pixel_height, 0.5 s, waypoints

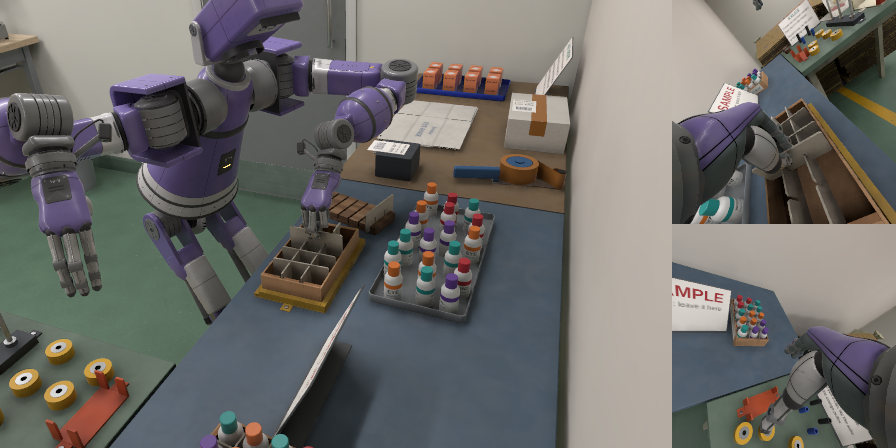R -379 467 647, 0 100 0, 40 0 -92, 96, tips 15 -12 123, 21 106 124, 4 106 125, -13 107 122. L -59 654 1006, 1 100 -8, 32 7 95, 0, tips 15 -40 124, 24 -52 126, 7 -53 125, -10 -43 56. Base. Camera 741, -1 53 85, 100 2 0

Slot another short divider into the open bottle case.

R089261274 L315241061t502484494i498509497m499508496r500501500 B500500500
